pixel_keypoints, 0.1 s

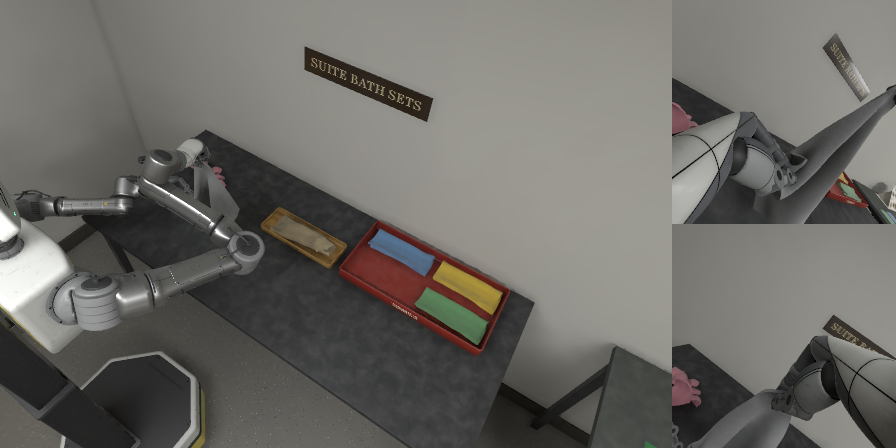R -447 -209 1455, 9 28 96, 41 -88 22, 0, tips 17 39 135, 18 56 136, 7 48 68, -11 47 60. L -533 -101 1618, 84 54 -11, -49 65 -58, 0, tips 17 -41 135, 18 -56 136, 7 -48 68, -11 -46 61. Base. Camera 1433, 6 -64 -77

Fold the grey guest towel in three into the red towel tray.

R350380500t503527490i504476489m500499501r500499500 L330432500351463495359452504t496523499i498473500m500502508r500502507 B500500500
